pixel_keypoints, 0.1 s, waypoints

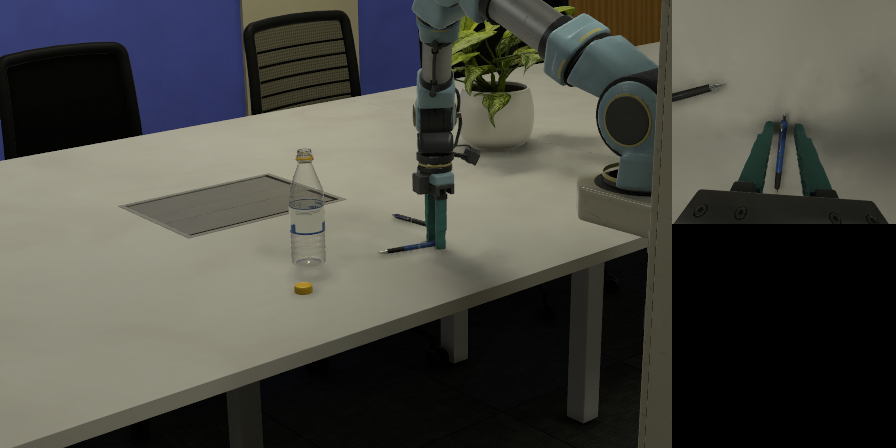R 190 31 2133, 4 95 30, 38 26 -89, 27. Camera 689, -3 -95 -30

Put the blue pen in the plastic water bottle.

R598432500596520494601524506
